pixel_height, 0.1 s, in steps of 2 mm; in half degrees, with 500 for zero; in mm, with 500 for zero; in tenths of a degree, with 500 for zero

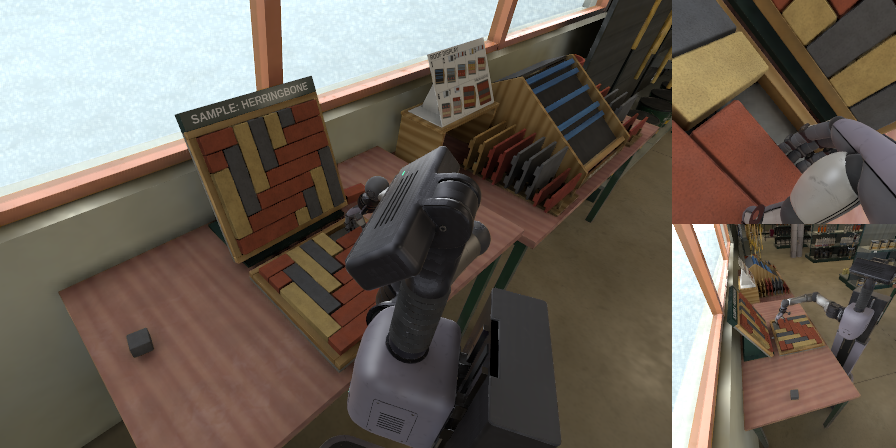R 117 864 937, 20 96 -21, -65 29 71, 55, tips 12 6 105, 18 73 105, 4 73 105, -10 73 102. Base. Camera 1720, 4 66 75, 100 -6 0

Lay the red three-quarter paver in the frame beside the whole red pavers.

R356231429500500500504t500496500i500503500m500504500r500505500 B500500500
